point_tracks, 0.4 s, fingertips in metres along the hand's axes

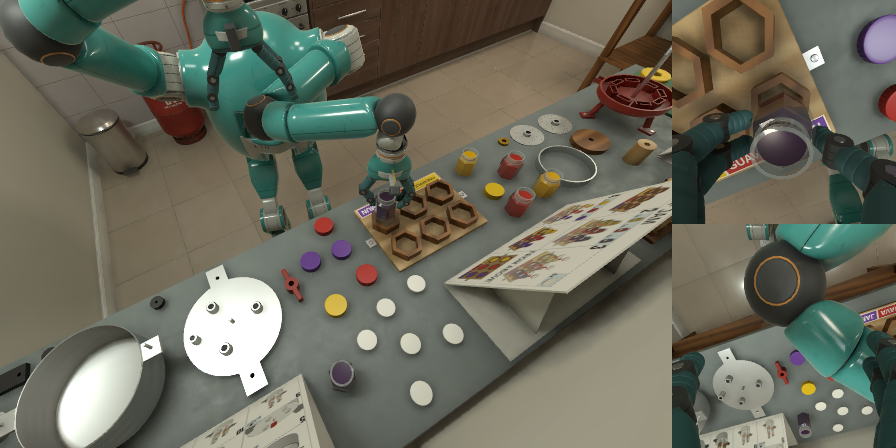R -155 -241 569, 6 57 82, 97 -21 8, 126, tips 0 -75 146, 12 74 147, -12 74 147. L 118 -56 719, 7 57 82, -100 2 6, 44, tips 0 29 145, 12 -32 146, -12 -31 146. Base. Camera 1464, -6 -57 -82
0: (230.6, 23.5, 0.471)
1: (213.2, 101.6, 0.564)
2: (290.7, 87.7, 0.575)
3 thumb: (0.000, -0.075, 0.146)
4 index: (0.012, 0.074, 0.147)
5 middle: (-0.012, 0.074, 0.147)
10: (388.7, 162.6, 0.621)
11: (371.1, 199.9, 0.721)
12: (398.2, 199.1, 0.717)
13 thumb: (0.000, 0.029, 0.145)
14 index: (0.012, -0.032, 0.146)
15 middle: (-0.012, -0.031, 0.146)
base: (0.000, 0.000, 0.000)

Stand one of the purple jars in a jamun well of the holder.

0: (230.5, 23.5, 0.472)
1: (213.2, 101.5, 0.564)
2: (290.7, 87.6, 0.575)
10: (390.1, 164.0, 0.622)
11: (375.3, 201.1, 0.722)
12: (396.3, 200.3, 0.719)
13 thumb: (0.000, 0.005, 0.137)
14 index: (0.012, -0.012, 0.142)
15 middle: (-0.012, -0.011, 0.142)
